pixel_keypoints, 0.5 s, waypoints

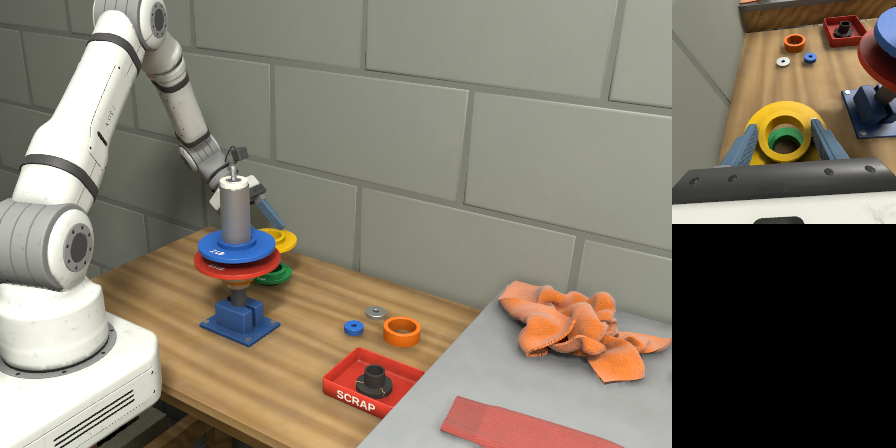R -140 14 1350, 65 75 -15, -54 32 -78, 66. Camera 643, 2 -92 -38

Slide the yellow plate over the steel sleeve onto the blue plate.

R384309409434374400405386404
